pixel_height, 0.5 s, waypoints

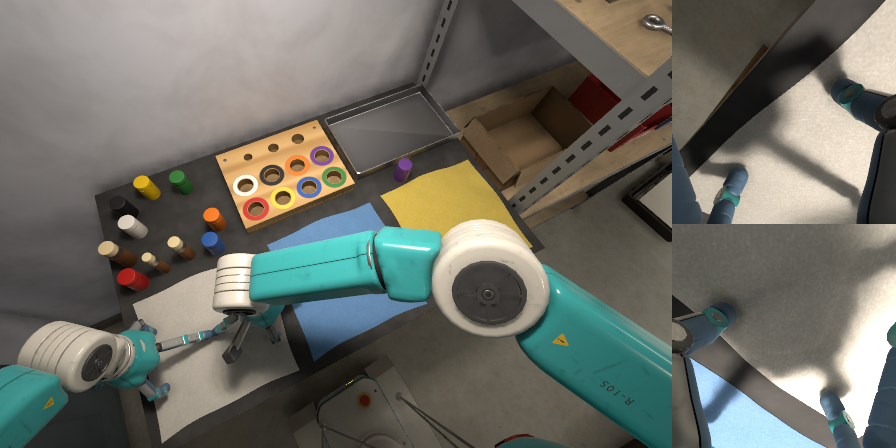R -110 630 96, -1 100 0, -43 -1 90, 87, tips 0 -50 123, 96 0 109, 0 50 123, -96 0 109. L -297 630 8, 1 100 -1, -43 1 90, 86, tips 0 50 123, 96 0 108, 0 -50 123, -96 0 108. Base. Camera 642, 3 91 40, 100 -4 0

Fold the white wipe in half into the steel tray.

R267309007500499500453t500521497i492500506m500471496r508500506 L158359007501500500453t500479497i493500506m500528496r506500506
